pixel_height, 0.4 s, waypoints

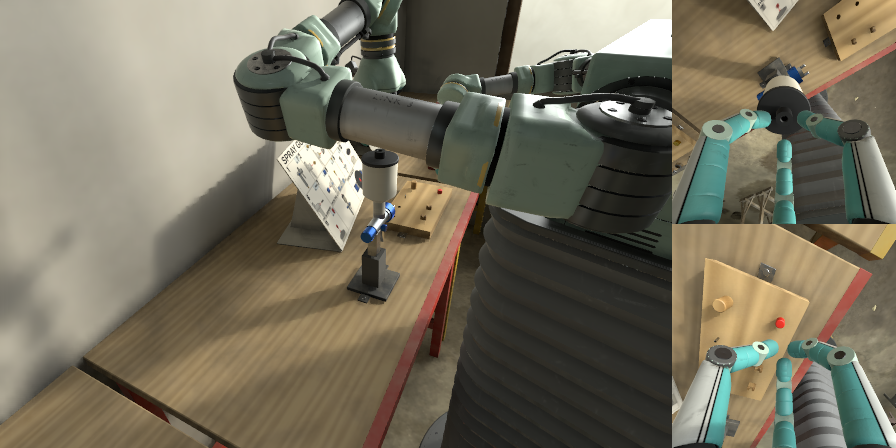R 301 540 1035, -1 100 -2, 81 0 -58, 12, tips 0 -16 144, 11 7 143, -12 7 143. L 70 284 705, 3 100 -1, 50 0 87, 34, tips 0 25 147, 22 -13 147, -21 -12 146. Base. Camera 644, -3 57 82, 100 6 0

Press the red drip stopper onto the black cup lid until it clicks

R443176088503488498513t500495502i507504503m494504503 L379136360500500500501i500500500m500500500 B500500500
